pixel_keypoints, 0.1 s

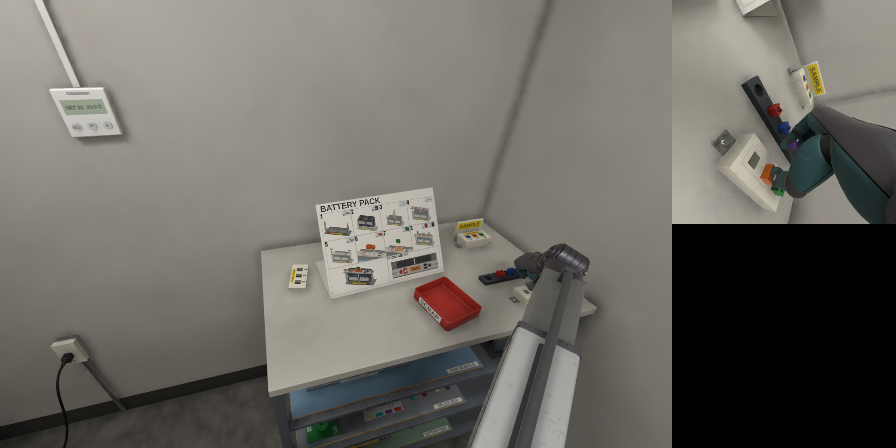R 615 180 896, 46 69 56, -25 -51 82, 12, tips 11 26 121, 15 70 123, 6 36 87, -9 32 78, -19 32 71. Base. Camera 679, 0 -85 -53

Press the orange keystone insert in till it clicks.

R689548501696590498685575506t524493502i499501501m500500500r500500499l500500499 B500500500
